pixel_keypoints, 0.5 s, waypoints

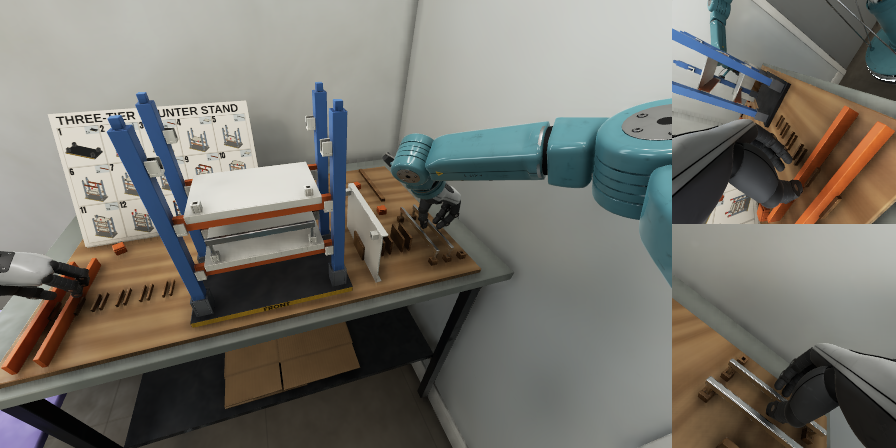R 226 -4 652, -3 70 72, 96 -18 22, 18, tips 15 30 125, 21 63 125, 4 63 125. L -490 122 493, -9 54 84, -96 17 -22, 25, tips 15 -27 124, 21 -67 125, 4 -67 125. Base. Head -16 38. Camera 1279, 0 -79 -61

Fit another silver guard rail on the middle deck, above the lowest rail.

R609438508588500508598497504t500509500i500494500m500494500 L165558499214603500240596498t500500500i501499500m500500500 B500500500
